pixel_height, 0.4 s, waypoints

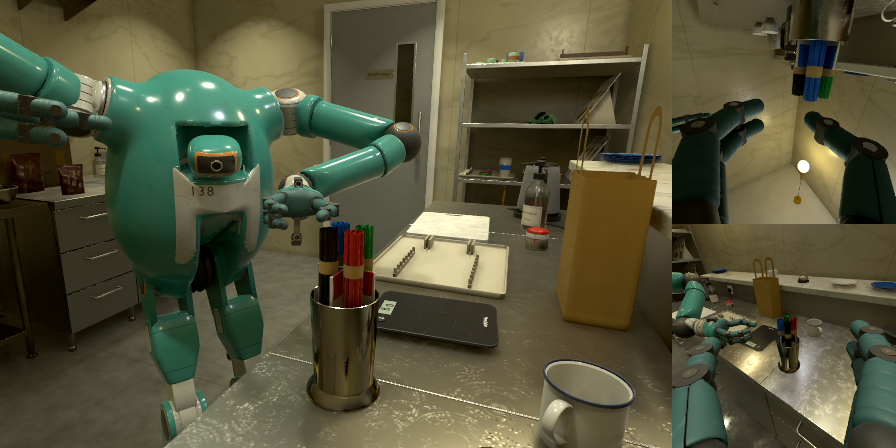R -265 -2 435, 96 15 25, 25 1 -97, 126, tips 0 -75 146, 12 74 147, -12 74 147. L -50 132 614, 13 2 -99, 99 1 13, 41, tips 0 30 145, 12 -28 147, -12 -29 147. Base. Camera 350, 0 23 97, 100 -1 0

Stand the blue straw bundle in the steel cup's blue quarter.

R075122351i500500500m500500500 L295213220500504500507t500504500i500496500m500497500 B500500500
